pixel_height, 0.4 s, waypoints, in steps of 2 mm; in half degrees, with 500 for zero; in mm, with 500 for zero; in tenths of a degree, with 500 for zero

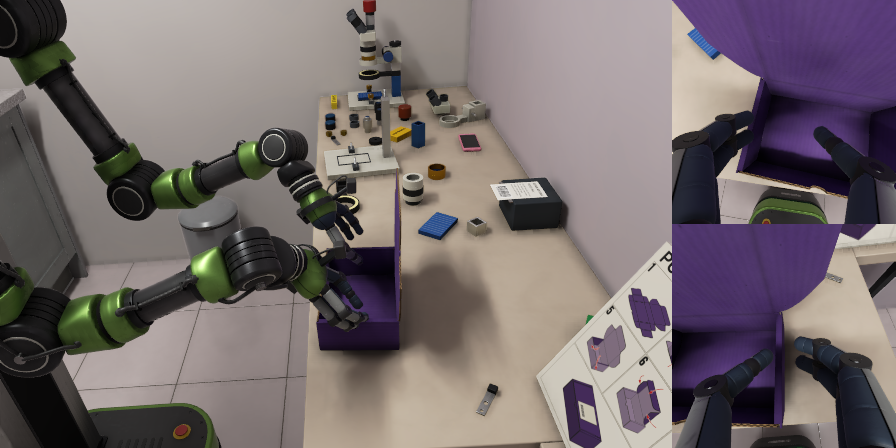R -14 619 700, 64 77 0, 0 0 -100, 23, tips 0 -21 145, 12 20 147, -12 20 147. L -10 604 877, 52 85 10, 5 9 -99, 65, tips 0 42 145, 12 -41 147, -12 -41 147. Base. Camera 1482, -4 53 84, 100 8 0

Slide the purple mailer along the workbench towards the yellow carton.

R354308432500500500499t500500500i500500500m500499500 L353243439500500500501t500500500i500500500m500499500 B500500500
